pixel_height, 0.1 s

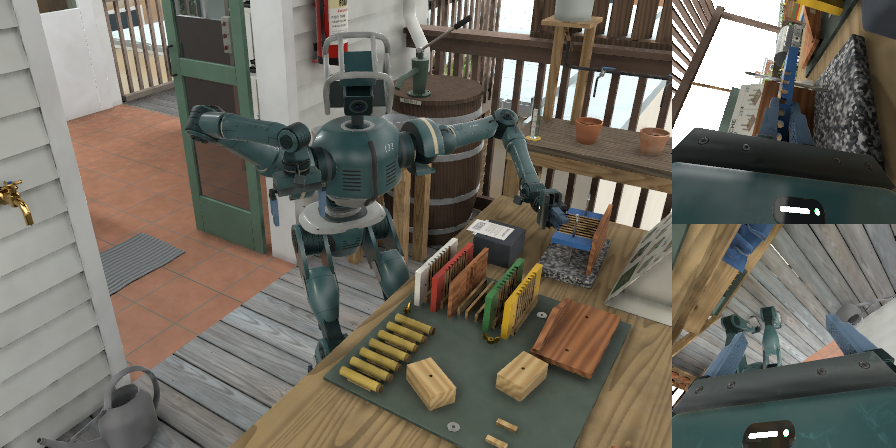R -111 699 1343, 0 100 0, -93 0 -37, 110. L 615 818 1484, 10 -1 -99, 1 100 -1, 15. Base. Camera 920, -1 47 88, 100 3 0

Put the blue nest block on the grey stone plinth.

R298215221 L561228089501500500540
